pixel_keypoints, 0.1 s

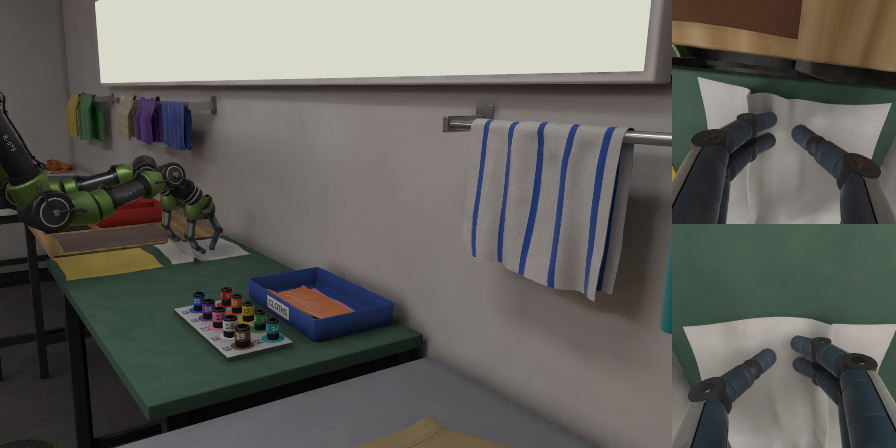R -379 66 1824, 12 95 28, -84 24 -48, 14, tips 0 -16 146, 12 15 147, -12 15 147. L -489 33 1975, 11 95 29, 82 -25 51, 14, tips 0 16 145, 12 -15 147, -12 -15 147. Base. Camera 487, 0 -98 -21

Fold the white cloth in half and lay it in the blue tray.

R361473499379528503359536495t500484500i500516500m500516500 L338460500355510503336517496t500516500i500484499m500484500 B500500500
